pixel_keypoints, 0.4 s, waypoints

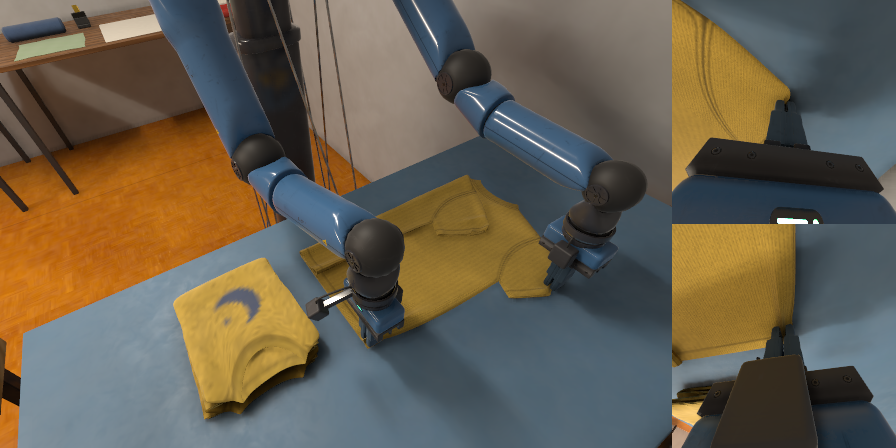R 61 189 612, 5 71 70, 51 58 -63, 7. L 411 105 669, 6 71 70, 51 58 -64, 3. Base. Camera 1362, -5 -71 -70

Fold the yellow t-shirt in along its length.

R535603504529653506539674500 L743516499720586503712577497 B500500500
